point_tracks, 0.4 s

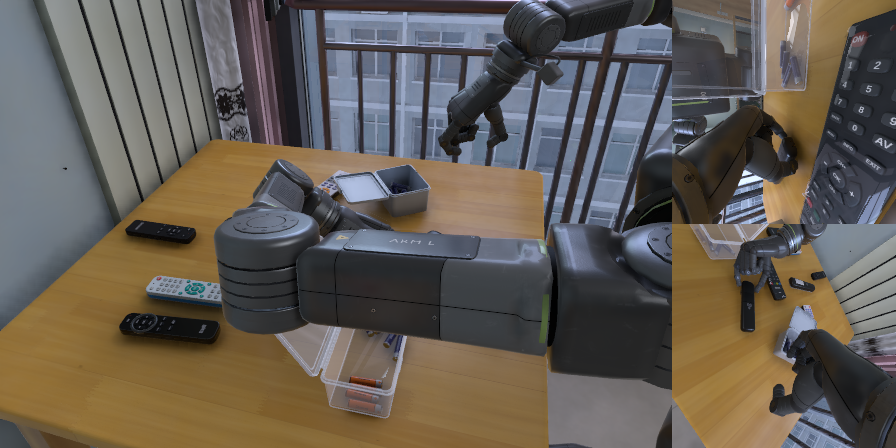R 247 -129 926, 19 72 66, -97 25 1, 29, tips 16 16 109, 16 77 108, 6 43 74, -10 40 66, -21 39 59. L 84 75 854, 52 36 77, -66 -41 63, 24, tips 15 -20 125, 15 -72 126, 6 -45 63, -10 -43 56, -22 -42 51. Base. Camera 573, -5 -82 -58
0: (471.8, 90.7, 0.847)
1: (486.3, 147.3, 0.926)
2: (459.7, 154.1, 0.926)
3: (0.016, 0.016, 0.109)
4: (0.016, 0.077, 0.108)
5: (0.006, 0.043, 0.074)
6: (-0.010, 0.040, 0.066)
7: (-0.021, 0.039, 0.059)
10: (349.5, 244.4, 0.762)
11: (376.5, 262.3, 0.868)
12: (395.6, 274.5, 0.841)
13: (0.015, -0.020, 0.125)
14: (0.015, -0.072, 0.126)
15: (0.006, -0.045, 0.063)
16: (-0.010, -0.043, 0.056)
17: (-0.022, -0.042, 0.051)
base: (0.000, 0.000, 0.000)

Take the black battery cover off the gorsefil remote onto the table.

0: (449.3, 129.5, 0.825)
1: (465.8, 188.2, 0.897)
2: (436.9, 185.5, 0.916)
3: (0.016, 0.015, 0.108)
4: (0.016, 0.078, 0.108)
5: (0.006, 0.043, 0.075)
6: (-0.010, 0.041, 0.066)
10: (357.7, 239.5, 0.770)
11: (384.3, 258.3, 0.876)
12: (401.6, 269.2, 0.851)
13: (0.016, -0.023, 0.124)
14: (0.015, -0.070, 0.125)
15: (0.006, -0.043, 0.074)
16: (-0.010, -0.040, 0.066)
17: (-0.021, -0.039, 0.059)
